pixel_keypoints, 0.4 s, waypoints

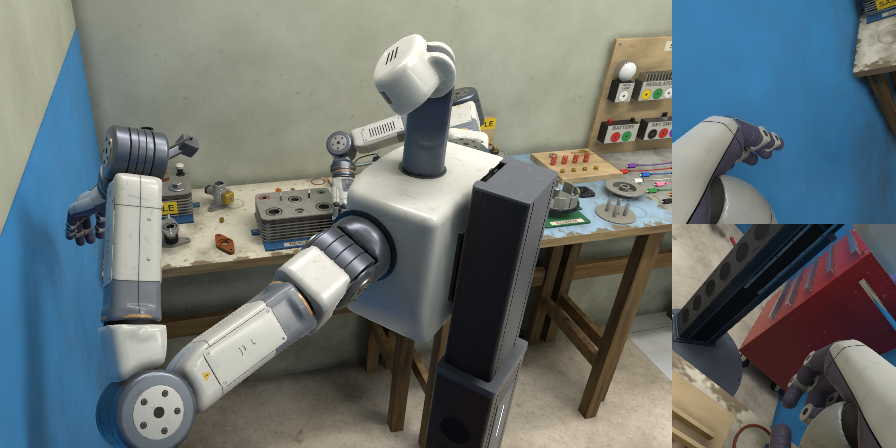R 31 20 1599, -14 93 33, 28 36 -89, 6, tips 17 32 106, 18 62 108, 6 44 72, -10 40 66, -22 40 58. L -339 35 964, -3 85 52, 79 34 -51, 96, tips 15 12 123, 21 -106 124, 4 -106 125, -13 -107 122, -28 -104 102. Base. Camera 879, 3 -86 -52

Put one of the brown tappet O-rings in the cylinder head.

R519443496509504500512512496t500500500i500499500m500500502r500500500l501499502 L271430500 B500500500
